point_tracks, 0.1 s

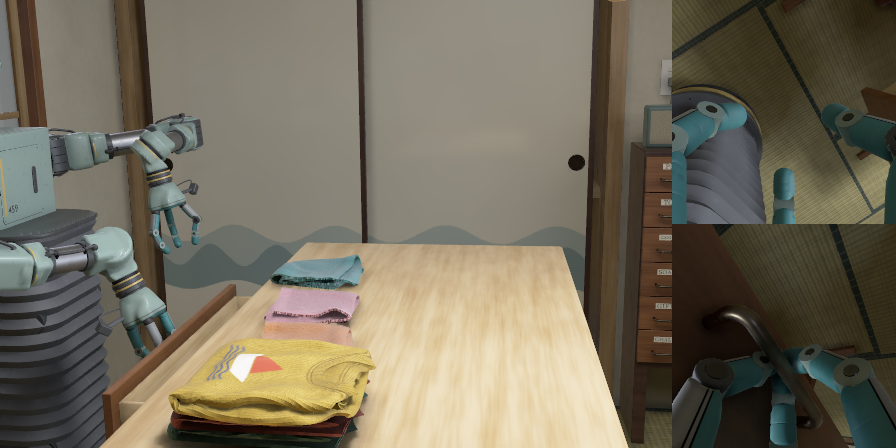R -328 265 1572, 43 90 10, -30 3 95, 0, tips 0 -7 146, 6 2 144, -4 2 146. L -382 47 1974, 27 95 14, 94 -23 -24, 63, tips 0 40 146, 35 -20 147, -34 -20 147. Base. Camera 1290, -3 -98 -20
0: (138.1, 304.7, 1.559)
1: (166.7, 360.2, 1.562)
2: (165.6, 358.8, 1.581)
3: (0.000, -0.007, 0.146)
4: (0.006, 0.002, 0.144)
5: (-0.004, 0.002, 0.146)
10: (163.7, 195.0, 1.956)
11: (193.8, 238.4, 1.964)
12: (163.1, 245.9, 1.984)
13: (0.000, 0.040, 0.146)
14: (0.035, -0.020, 0.147)
15: (-0.034, -0.020, 0.147)
base: (0.000, 0.000, 0.000)

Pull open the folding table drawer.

0: (134.0, 304.5, 1.561)
1: (162.9, 361.1, 1.552)
2: (160.5, 357.9, 1.596)
3: (0.000, 0.015, 0.132)
4: (-0.018, -0.010, 0.125)
5: (0.023, -0.013, 0.121)
10: (163.7, 195.0, 1.956)
11: (193.8, 238.3, 1.964)
12: (163.0, 245.9, 1.984)
13: (0.000, 0.040, 0.147)
14: (0.034, -0.020, 0.147)
